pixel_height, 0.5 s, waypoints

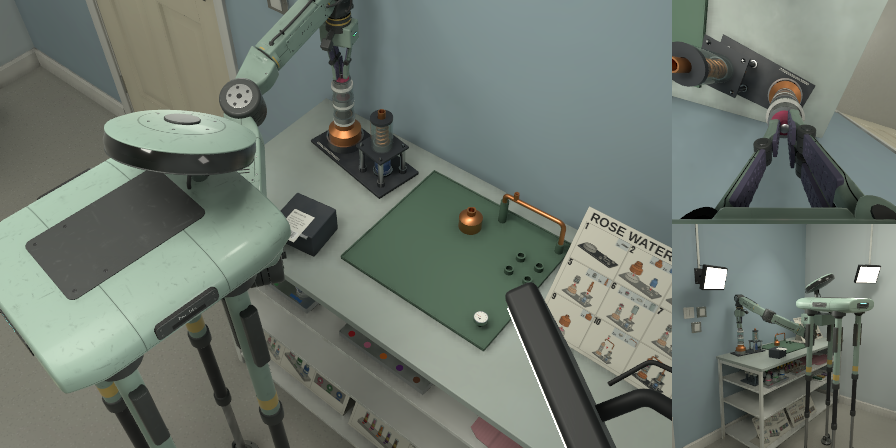R -63 1187 1583, 0 100 0, -91 0 42, 9. Base. Camera 1442, -5 75 66, 100 7 0

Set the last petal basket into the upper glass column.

R341070252500500500491 B500500500
